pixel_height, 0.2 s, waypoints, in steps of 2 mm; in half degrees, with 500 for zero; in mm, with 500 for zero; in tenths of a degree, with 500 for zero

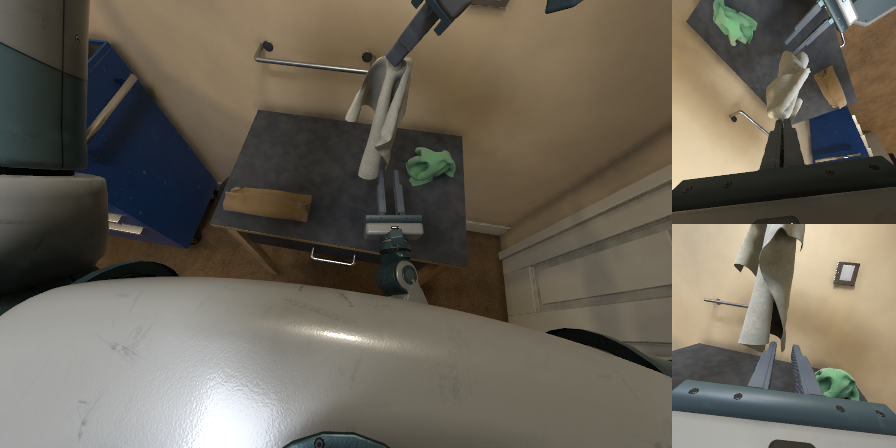R 133 528 374, 0 -4 100, 100 -1 0, 27. L 98 245 410, -30 87 39, -59 16 -79, 2. Base. Camera 1471, 0 91 41, 100 0 0

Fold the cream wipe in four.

R387171472500500500500 L397052613500500500498 B500500500
